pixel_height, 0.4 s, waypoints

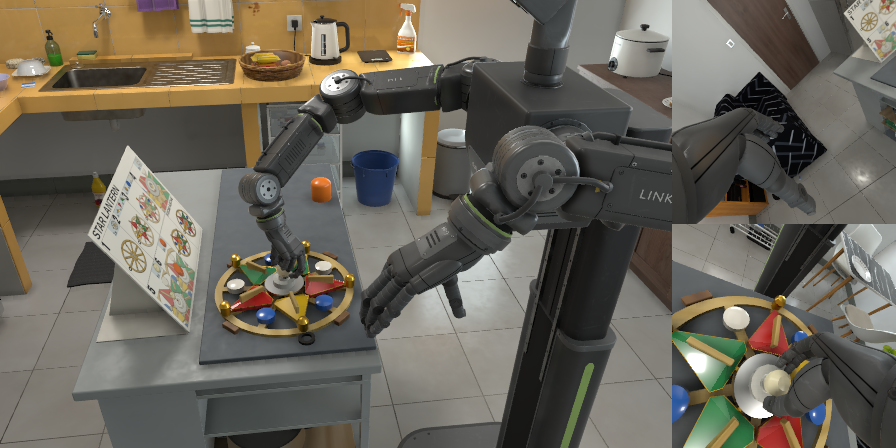R -120 749 1040, -26 96 12, 86 29 -41, 38, tips 13 13 105, 20 65 106, 5 64 106, -9 34 55, -18 33 50. L 83 404 473, 0 100 0, 99 0 10, 81, tips 13 10 103, 18 -89 104, 3 -90 105, -11 -90 102, -24 -88 86. Base. Camera 830, 0 52 85, 100 0 0

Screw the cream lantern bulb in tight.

R283265080500375500500t500500500m500500500r500500499l500500499 L413312426t500500500 B500500500
